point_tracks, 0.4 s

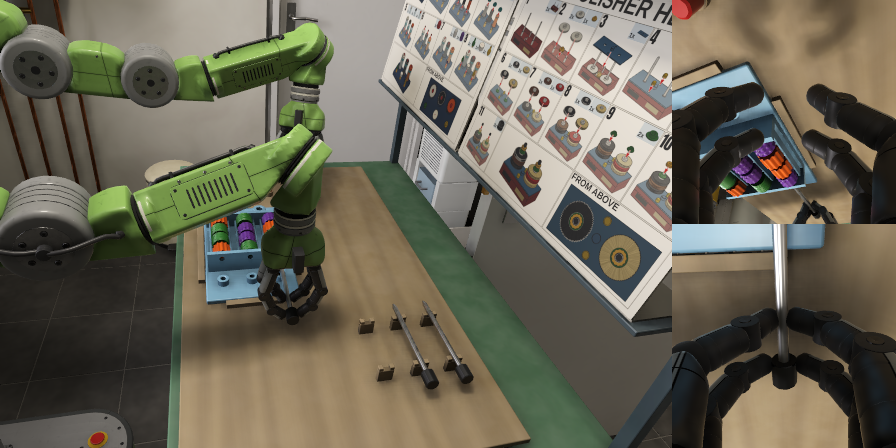R -74 126 767, -9 84 54, 97 -5 25, 3, tips 18 -10 146, 18 9 146, -18 15 146, -18 -16 146. L -84 -111 1024, -13 94 31, 98 16 -9, 28, tips 18 22 147, 18 -22 146, -18 -22 147, -18 22 146. Base. Camera 582, 9 -83 -54
0: (292.4, 240.7, 0.702)
1: (282.0, 302.3, 0.764)
2: (296.1, 301.0, 0.769)
3: (0.018, -0.010, 0.146)
4: (0.018, 0.009, 0.146)
5: (-0.018, 0.015, 0.146)
6: (-0.018, -0.016, 0.146)
10: (301.8, 114.7, 0.987)
11: (306.7, 173.1, 1.022)
12: (284.9, 169.6, 1.026)
13: (0.018, 0.022, 0.147)
14: (0.018, -0.022, 0.146)
15: (-0.018, -0.022, 0.147)
16: (-0.018, 0.022, 0.146)
base: (0.000, 0.000, 0.000)

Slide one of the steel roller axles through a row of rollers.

0: (290.5, 233.7, 0.716)
1: (281.4, 294.6, 0.778)
2: (293.5, 293.5, 0.783)
3: (0.018, 0.000, 0.142)
4: (0.018, -0.006, 0.139)
5: (-0.018, 0.003, 0.141)
6: (-0.018, -0.003, 0.142)
10: (301.8, 114.7, 0.987)
11: (306.6, 173.1, 1.022)
12: (284.9, 169.7, 1.026)
15: (-0.018, -0.022, 0.146)
16: (-0.018, 0.022, 0.147)
